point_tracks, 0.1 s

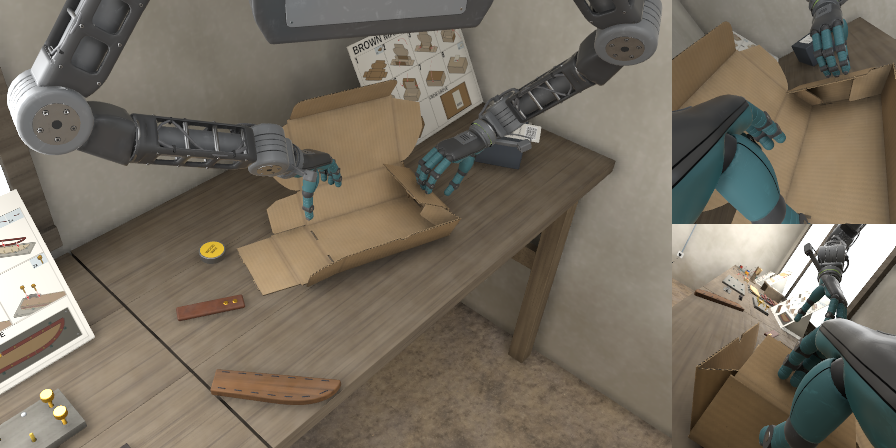R 222 -77 1446, -41 83 38, -75 -8 -65, 52, tips 15 13 124, 21 80 126, 4 80 125, -12 81 121. L -27 -54 1331, 14 71 69, -49 66 -57, 89, tips 15 4 124, 21 -99 125, 4 -100 125, -12 -100 122. Base. Camera 966, 1 -76 -65
0: (464.4, 138.7, 1.401)
1: (448.4, 189.2, 1.469)
2: (426.6, 185.6, 1.422)
3: (0.015, 0.013, 0.124)
4: (0.021, 0.080, 0.126)
5: (0.004, 0.080, 0.125)
6: (-0.012, 0.081, 0.121)
10: (311.3, 148.8, 1.248)
11: (307.3, 213.8, 1.300)
12: (334.8, 179.0, 1.362)
13: (0.015, 0.004, 0.124)
14: (0.021, -0.099, 0.125)
15: (0.004, -0.100, 0.125)
16: (-0.012, -0.100, 0.122)
base: (0.000, 0.000, 0.000)

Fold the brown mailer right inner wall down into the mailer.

0: (464.0, 139.0, 1.401)
1: (448.1, 189.5, 1.470)
2: (426.5, 185.9, 1.423)
5: (0.003, 0.080, 0.126)
10: (329.8, 146.9, 1.255)
11: (328.2, 214.2, 1.293)
12: (343.6, 181.5, 1.370)
14: (0.021, -0.098, 0.125)
15: (0.004, -0.098, 0.125)
16: (-0.012, -0.099, 0.122)
